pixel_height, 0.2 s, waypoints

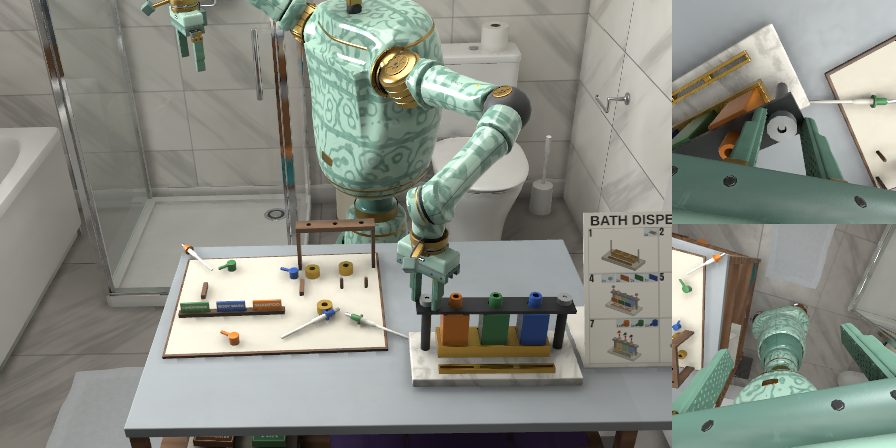R -369 613 1766, 0 100 0, -47 0 88, 110. L 142 888 1151, -1 100 1, -75 -1 66, 36. Base. Camera 1032, -2 53 85, 100 3 0

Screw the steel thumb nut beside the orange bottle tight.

R191058419 L425298144501439499500 B500500500
